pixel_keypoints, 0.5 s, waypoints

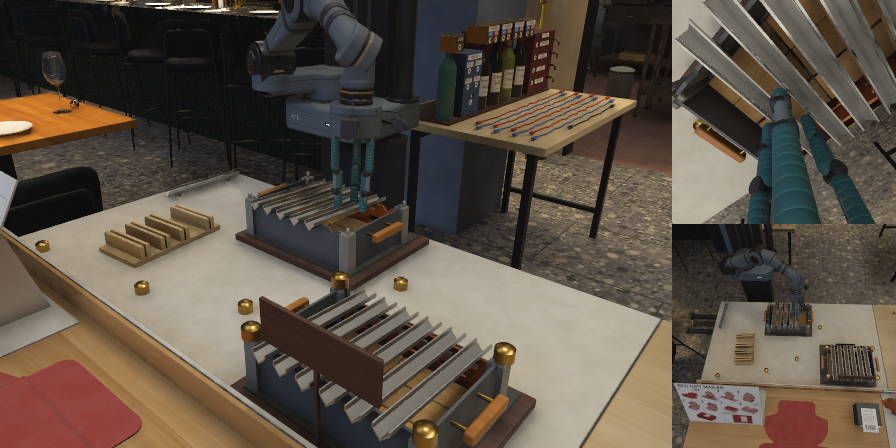R 32 -45 1146, -3 93 36, -75 -26 60, 41. Base. Camera 544, 0 -91 -41

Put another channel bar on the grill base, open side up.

R516370499526463497501451500 B500500500
